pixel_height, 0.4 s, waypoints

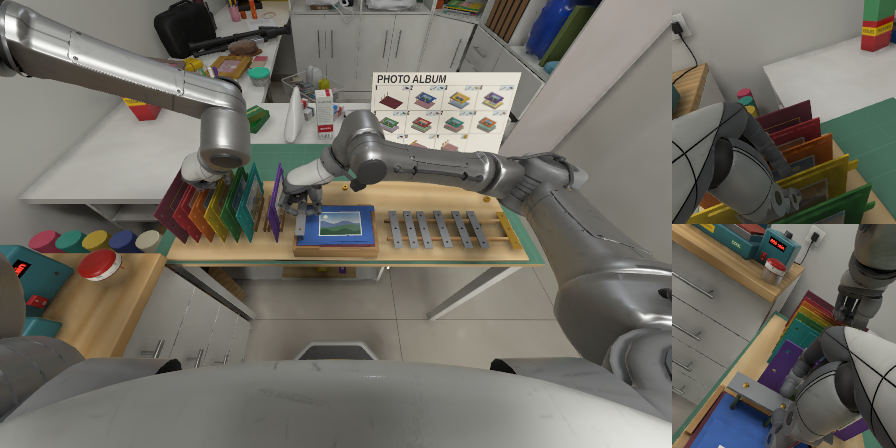R -84 437 334, -13 99 -11, -99 -13 -1, 6, tips 17 35 123, 19 66 124, 7 48 73, -11 45 65. L -298 412 422, -3 93 38, 100 3 0, 5, tips 16 -35 134, 17 -65 136, 7 -47 80, -11 -44 71. Base. Head 0 55. Camera 540, 0 82 57, 100 0 0

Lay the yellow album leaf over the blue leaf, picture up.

R301218082500500500494t500504499i501496498m500500499r500500500 L219180129500500500496t501492501i501510500m500500500r500500499 B500501500 E500500
